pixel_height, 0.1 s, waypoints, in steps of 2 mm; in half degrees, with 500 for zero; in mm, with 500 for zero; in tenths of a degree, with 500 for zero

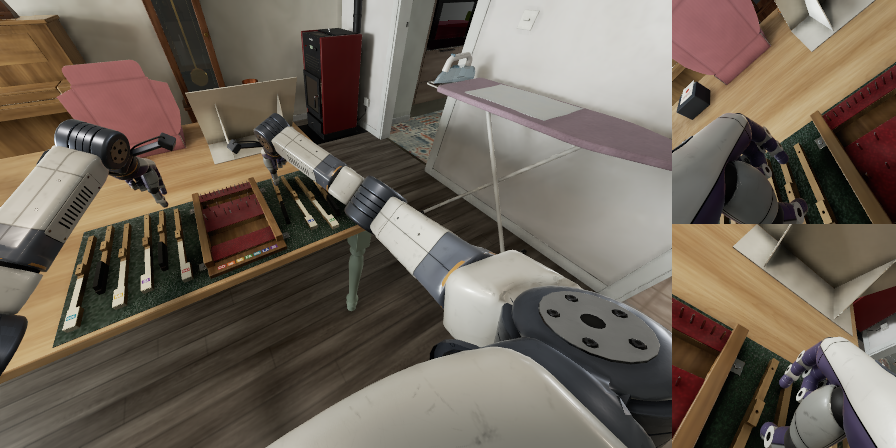R -207 458 660, 0 100 1, -36 -1 93, 25, tips 15 18 124, 16 73 125, 7 43 74, -10 40 65, -21 39 59. L -455 394 480, 0 100 0, 48 0 -88, 26, tips 15 -18 124, 16 -73 125, 6 -44 74, -10 -40 65, -21 -39 59. Base. Camera 1301, 0 72 69, 100 0 0

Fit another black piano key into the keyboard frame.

R274180413500500501499t500499500i500503500m500500501r500500501l500500501 L150203440499499500499t499501500i499497500m500500501r500500500l500500499 B500500500
